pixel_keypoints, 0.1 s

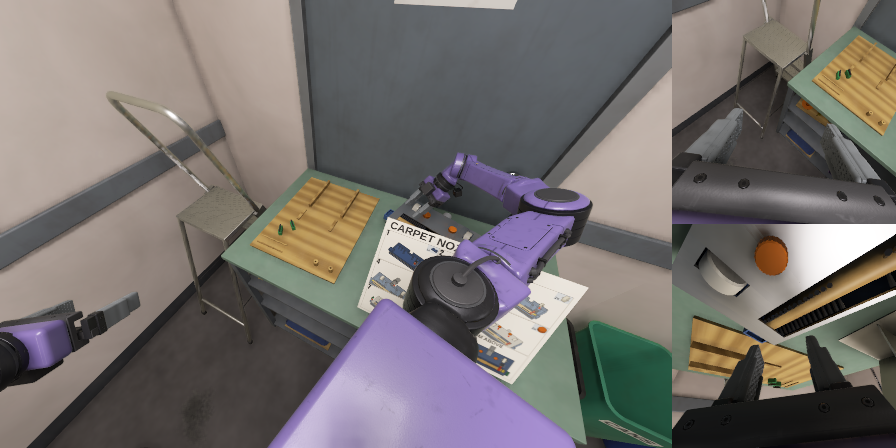R 287 -57 831, -52 59 62, 26 80 -54, 52. L -406 141 383, -11 -11 99, 99 -11 10, 94. Base. Head -49 49. Camera 708, 0 -66 -75

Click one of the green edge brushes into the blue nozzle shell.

R595441515563461502572484513 L168694501 B500500500
